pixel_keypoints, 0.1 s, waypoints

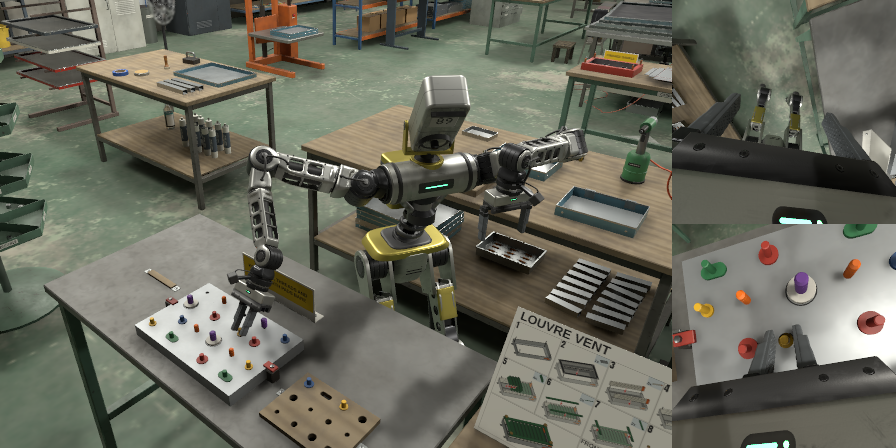R -260 283 1503, -38 92 3, -76 -33 57, 24. L 432 20 1448, 0 87 50, -94 17 -29, 110. Base. Camera 1051, 0 -87 -50

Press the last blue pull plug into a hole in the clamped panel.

R420593499409660499398649499 L671448500 B500500500
